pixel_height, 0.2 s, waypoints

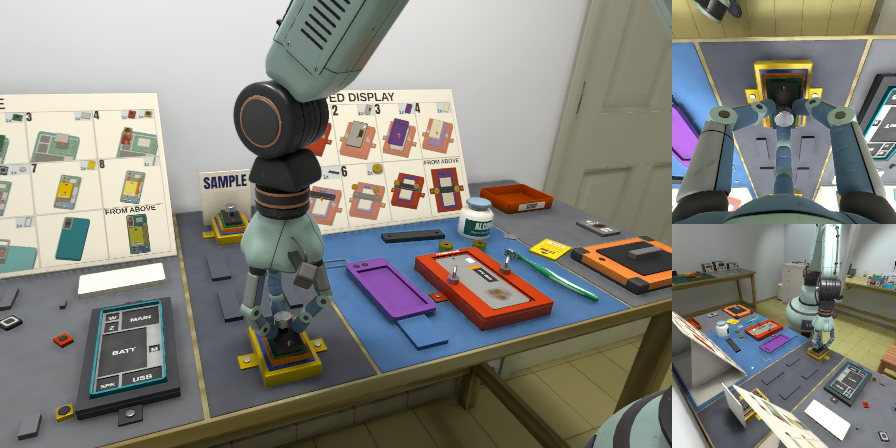R -53 338 460, -1 100 0, -99 -1 16, 22, tips 0 -20 146, 17 10 146, -16 9 146. Camera 393, 2 41 91, 100 -4 0

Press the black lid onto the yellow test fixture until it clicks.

R282317058500500500536t500482500i516509500m482511500
